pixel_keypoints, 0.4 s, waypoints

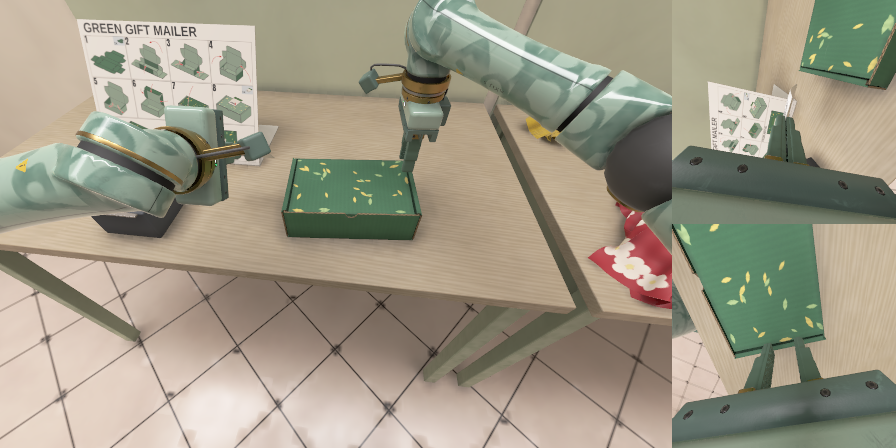R 133 -122 520, 0 64 77, 4 -76 64, 28. L -161 -113 429, 6 -32 95, -6 94 32, 0. Base. Camera 1227, 0 -65 -76

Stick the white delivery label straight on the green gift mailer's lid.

R584307500571414500568391500 L484396549489399538489380541 B500500500
